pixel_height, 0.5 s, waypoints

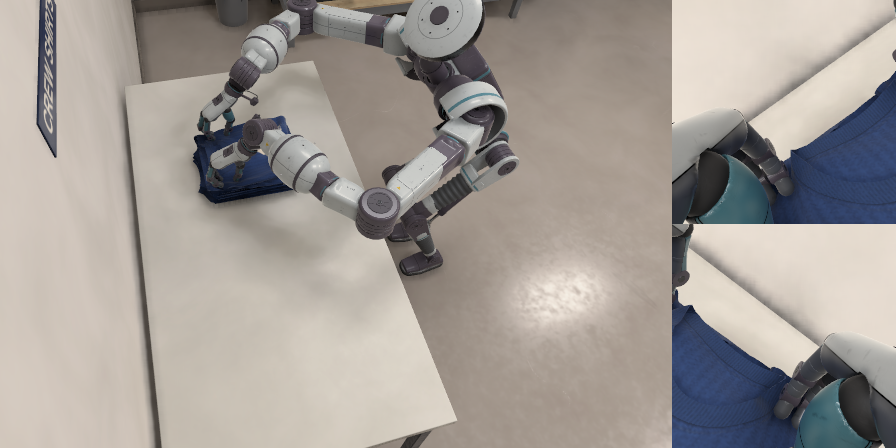R -331 1419 1369, -2 100 0, -92 -2 -38, 31, tips 22 33 153, 30 84 154, 6 84 154. L -278 1421 1166, -1 100 0, 97 1 22, 31, tips 21 -32 153, 30 -83 155, 6 -84 155. Base. Camera 1509, 5 82 57, 100 -6 0

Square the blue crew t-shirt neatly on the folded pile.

R219132089500500500469t502524493i500484496m500491498 L228177088500500500469t502474493i500517495m500510497 B500500500
